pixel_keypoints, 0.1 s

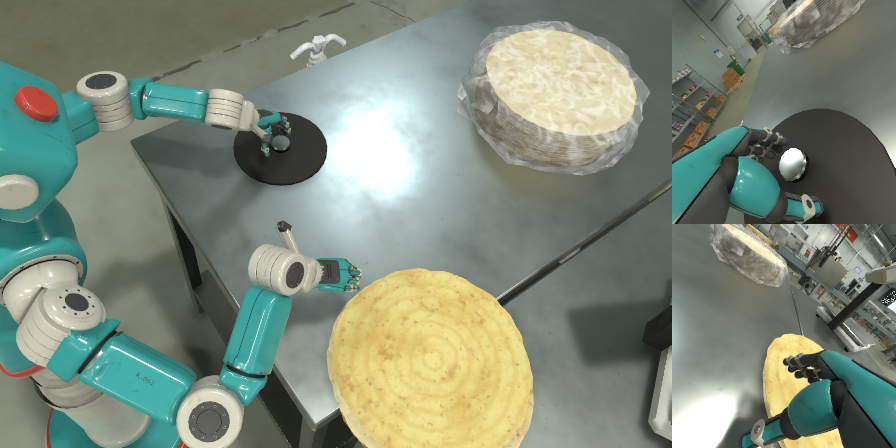R -9 79 901, -7 25 97, 99 -9 9, 63, tips 10 -8 81, 14 69 82, 3 70 83, -8 70 80, -19 69 68. L -115 -159 1107, 16 61 77, -55 71 -45, 53, tips 10 1 82, 14 -62 83, 3 -62 83, -8 -63 80, -18 -63 70. Camera 898, 8 -54 -84

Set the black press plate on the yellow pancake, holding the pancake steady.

L425297507431386508451353506t500500500i500500500m500500500l500500500
